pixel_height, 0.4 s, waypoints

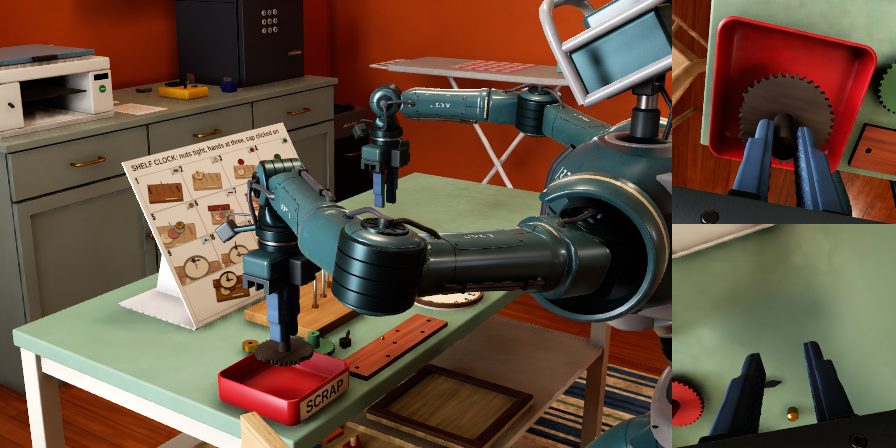R 101 504 1761, 0 100 1, 62 -1 78, 31. L -74 502 1108, 0 100 0, 59 0 80, 17. Base. Camera 604, 0 30 95, 100 0 0

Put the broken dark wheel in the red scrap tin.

R384198100 L282351066500500500483 B500500500
